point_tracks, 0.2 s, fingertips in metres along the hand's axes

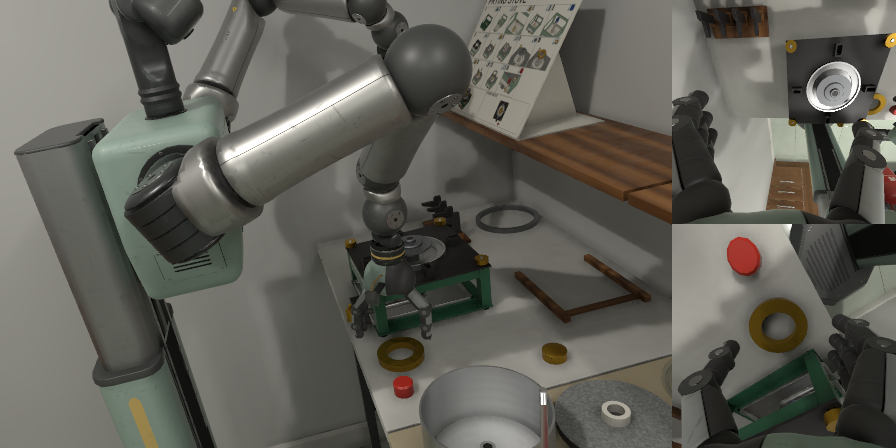R 107 192 1002, 11 91 41, -93 -5 36, 103, tips 0 -61 145, 23 60 147, 0 59 147, -23 60 147. L 144 -191 1205, 14 88 45, 9 45 -89, 126, tips 0 87 138, 23 -85 140, 0 -86 140, -23 -85 140. Base. Camera 1448, -17 -91 -38
0: (388.3, 270.2, 0.953)
1: (425.4, 330.3, 0.980)
2: (361.3, 322.3, 1.024)
3 thumb: (0.000, -0.061, 0.145)
4 index: (0.023, 0.060, 0.147)
5 middle: (0.000, 0.059, 0.147)
6 ring: (-0.023, 0.060, 0.147)
10: (394.1, 84.5, 1.151)
11: (405.7, 148.3, 1.140)
12: (393.2, 128.4, 1.270)
13 thumb: (0.000, 0.087, 0.138)
14 index: (0.023, -0.085, 0.140)
15 middle: (0.000, -0.086, 0.140)
16 ring: (-0.023, -0.085, 0.140)
base: (0.000, 0.000, 0.000)

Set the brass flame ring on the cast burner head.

0: (392.8, 284.0, 0.961)
1: (433.1, 342.2, 0.984)
2: (368.8, 337.4, 1.029)
3 thumb: (0.000, -0.062, 0.145)
4 index: (0.023, 0.061, 0.146)
5 middle: (0.000, 0.060, 0.147)
6 ring: (-0.023, 0.061, 0.147)
10: (413.7, 90.7, 1.192)
11: (429.1, 150.9, 1.175)
12: (409.8, 135.2, 1.307)
